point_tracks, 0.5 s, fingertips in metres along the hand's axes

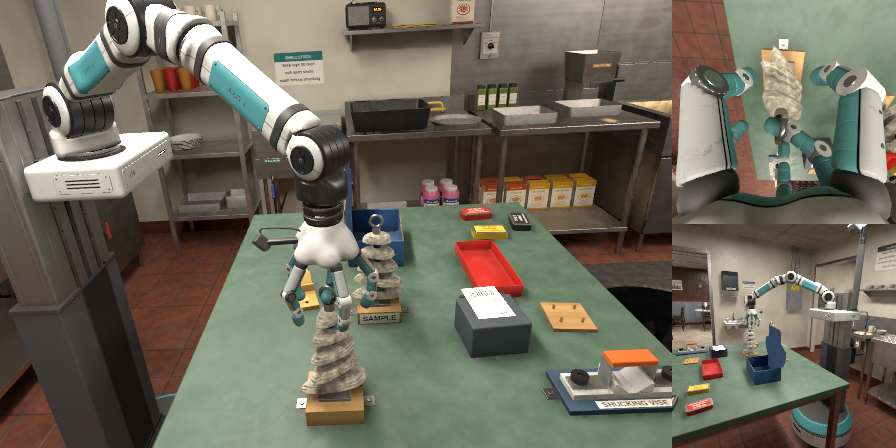R -11 129 738, 5 91 41, 78 -29 55, 72, tips 0 -59 147, 56 -18 147, -8 -11 123, -35 48 147, -56 -18 147. Base. Camera 633, -5 -91 -41
0: (323.7, 235.8, 0.689)
1: (305.2, 312.8, 0.713)
2: (349.5, 291.0, 0.764)
3 thumb: (0.000, -0.059, 0.147)
4 index: (0.056, -0.018, 0.147)
5 middle: (-0.008, -0.011, 0.123)
6 ring: (-0.035, 0.048, 0.147)
7 little: (-0.056, -0.018, 0.147)
base: (0.000, 0.000, 0.000)

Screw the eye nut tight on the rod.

0: (323.1, 236.0, 0.687)
1: (304.4, 313.4, 0.710)
2: (349.2, 291.3, 0.762)
3 thumb: (0.000, -0.060, 0.147)
4 index: (0.057, -0.018, 0.147)
5 middle: (-0.009, -0.012, 0.121)
6 ring: (-0.034, 0.048, 0.147)
7 little: (-0.057, -0.018, 0.147)
